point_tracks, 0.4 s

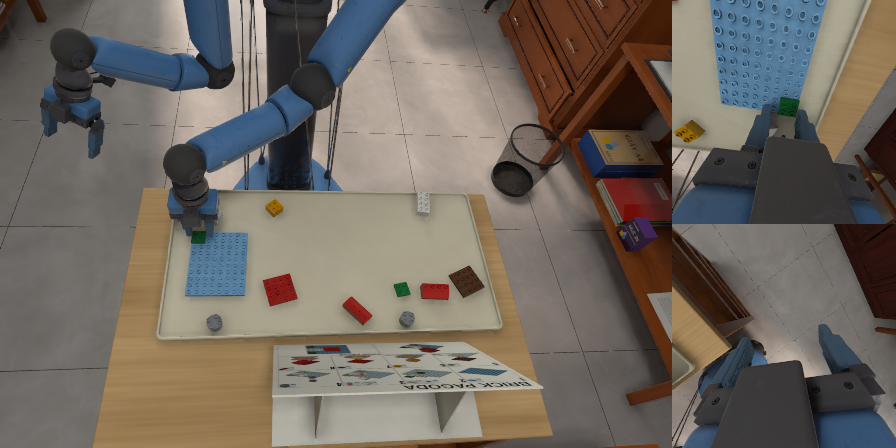R -587 -186 994, -39 65 65, -89 -46 -7, 94. L -306 11 1004, -13 54 83, -99 -2 -14, 36. Base. Camera 949, 12 -52 -84
0: (72.0, 94.2, 0.916)
1: (95.3, 151.5, 0.998)
2: (47.8, 127.5, 0.990)
10: (191.7, 196.5, 0.904)
11: (186.1, 227.6, 1.000)
12: (211.6, 228.1, 1.008)
base: (0.000, 0.000, 0.000)

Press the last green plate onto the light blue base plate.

0: (72.4, 94.1, 0.916)
1: (95.6, 151.4, 0.998)
2: (48.1, 127.3, 0.990)
10: (238.5, 195.9, 0.899)
11: (222.0, 233.8, 0.979)
12: (251.0, 234.7, 0.993)
